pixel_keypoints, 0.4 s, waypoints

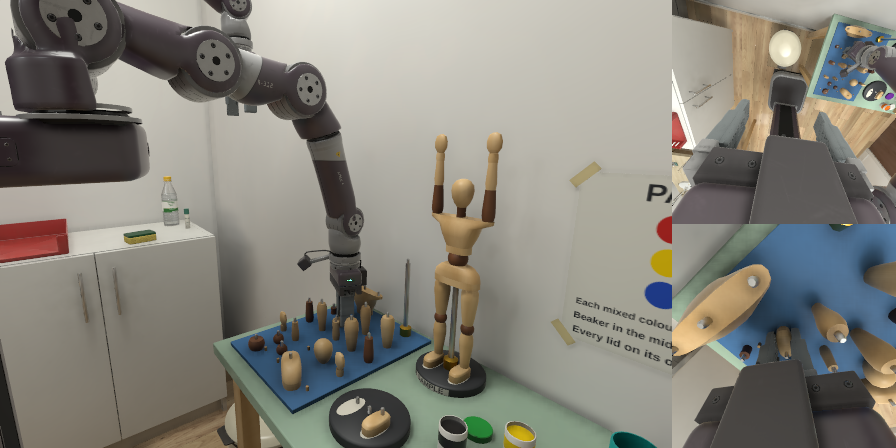R 20 210 809, 1 98 21, 23 20 -95, 21. L -229 -278 872, 0 98 21, 61 16 -77, 94. Base. Camera 400, 0 -98 -21

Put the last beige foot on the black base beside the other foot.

R509542482508617471509623495 L402248501415325501396330501 B500500500
